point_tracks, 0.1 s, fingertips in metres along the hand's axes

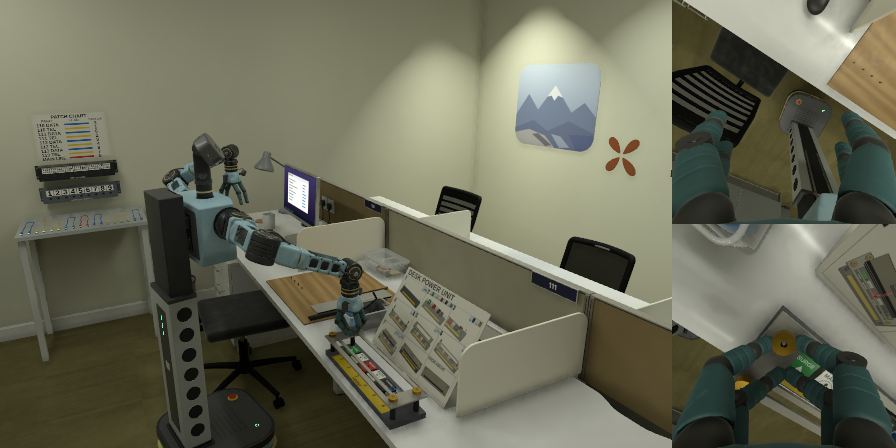R 49 362 1711, 2 96 29, 91 11 -41, 18, tips 18 -17 131, 19 17 131, -19 7 127, -19 -5 127. L -476 -114 2335, 2 96 29, 83 15 -54, 112, tips 19 66 131, 19 -66 131, -19 -66 131, -19 66 131. Base. Camera 1672, -2 -96 -28
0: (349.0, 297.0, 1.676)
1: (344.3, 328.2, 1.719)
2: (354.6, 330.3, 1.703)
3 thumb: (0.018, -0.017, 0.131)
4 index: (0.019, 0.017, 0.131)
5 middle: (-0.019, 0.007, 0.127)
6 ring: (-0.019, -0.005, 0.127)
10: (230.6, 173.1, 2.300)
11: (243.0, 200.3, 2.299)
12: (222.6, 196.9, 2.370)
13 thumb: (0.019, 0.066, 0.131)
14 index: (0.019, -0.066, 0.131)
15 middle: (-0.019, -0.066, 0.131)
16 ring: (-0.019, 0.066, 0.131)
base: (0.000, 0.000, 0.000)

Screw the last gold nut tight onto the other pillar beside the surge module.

0: (346.4, 295.9, 1.684)
1: (345.4, 326.5, 1.729)
2: (348.5, 329.5, 1.709)
3 thumb: (0.018, -0.005, 0.126)
4 index: (0.019, -0.001, 0.123)
5 middle: (-0.019, 0.000, 0.124)
6 ring: (-0.019, 0.001, 0.124)
10: (230.7, 173.1, 2.300)
11: (243.1, 200.3, 2.299)
12: (222.6, 196.9, 2.370)
